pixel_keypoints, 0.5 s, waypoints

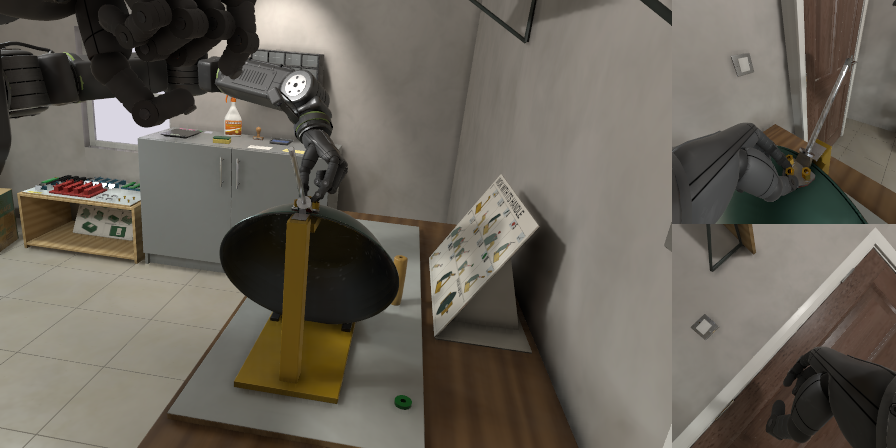R -63 -66 258, 57 80 18, 81 -51 -30, 11, tips 14 23 91, 14 56 92, 5 36 62, -8 34 55, -17 33 50. L -41 -43 789, -36 92 -14, -83 -24 50, 2, tips 12 -29 104, 13 -49 105, 6 -37 57, -9 -34 51, -18 -34 46. Base. Camera 538, 8 -94 -33

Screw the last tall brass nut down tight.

R224081500354339502403279497t500500500i501499500m500500500r500500500l500500499 L488353511466455497481459505t500502500i500498500m500500500r500500500l501500501 B500500500
